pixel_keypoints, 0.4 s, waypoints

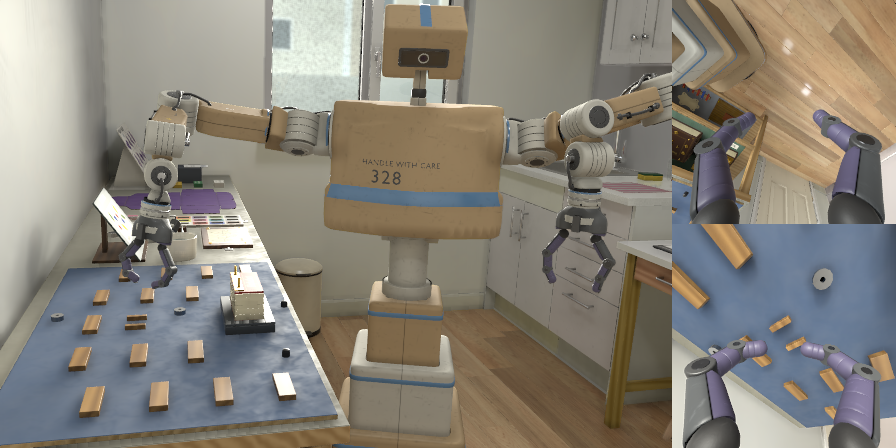R -397 128 1324, -18 98 13, 90 21 -37, 35, tips 0 -26 130, 0 26 131. L 462 109 1237, -3 97 22, 80 16 -58, 68, tips 0 43 146, 0 -42 147. Base. Camera 518, 3 -97 -22

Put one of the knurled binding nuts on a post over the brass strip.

R255532504235608503243620487t500500500i500500500 L743493500761590499711575501t500500500i500499500 B500500500
